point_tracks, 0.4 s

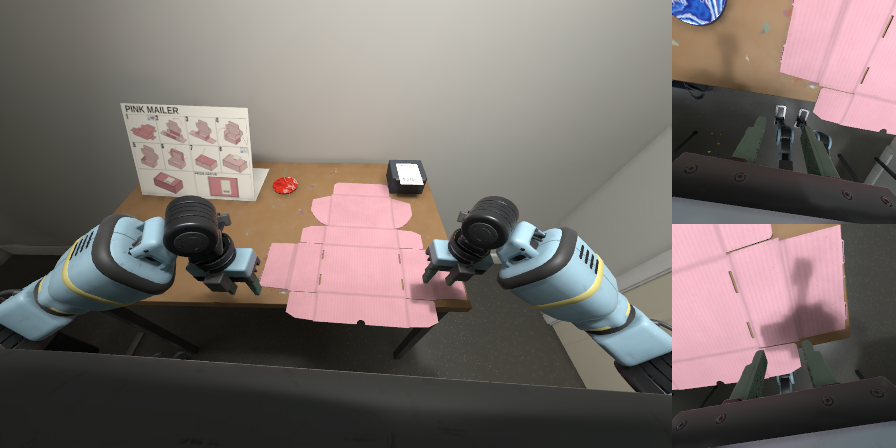R 243 130 556, -8 64 77, 99 10 2, 46. L -198 140 509, 9 66 75, 99 -1 -11, 46. Base. Camera 1372, 0 -64 -76
0: (462.5, 249.9, 0.464)
1: (423.6, 276.3, 0.556)
2: (451.0, 279.0, 0.557)
10: (218.1, 257.1, 0.419)
11: (258.1, 287.8, 0.505)
12: (229.2, 287.1, 0.512)
base: (0.000, 0.000, 0.000)

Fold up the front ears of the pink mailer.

0: (465.0, 265.5, 0.449)
1: (423.5, 290.0, 0.540)
2: (451.4, 293.2, 0.542)
10: (271.3, 255.7, 0.459)
11: (301.1, 284.1, 0.544)
12: (274.1, 283.6, 0.553)
